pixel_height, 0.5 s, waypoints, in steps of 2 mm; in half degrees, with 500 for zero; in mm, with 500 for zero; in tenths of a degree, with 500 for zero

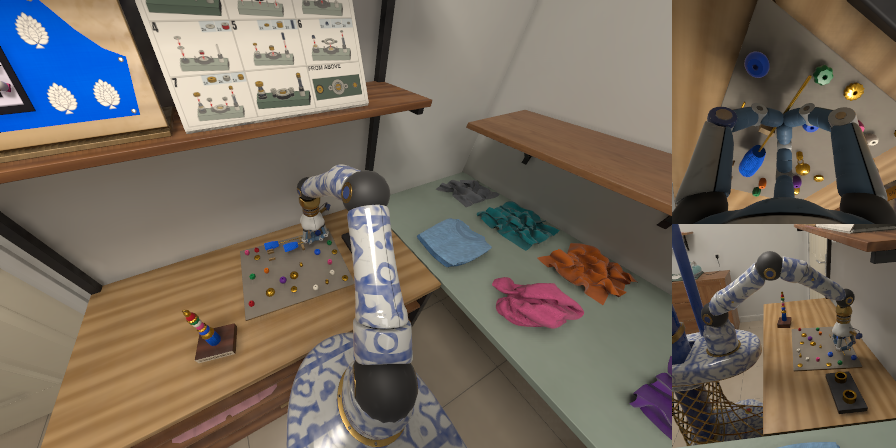R -88 678 612, 1 100 1, 37 0 -93, 1, tips 0 -9 132, 7 4 133, -7 4 133. Base. Camera 1501, 0 70 72, 100 0 0

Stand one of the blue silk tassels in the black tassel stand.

R324226441523488476499t500507495i491495492m509494492 B500500500
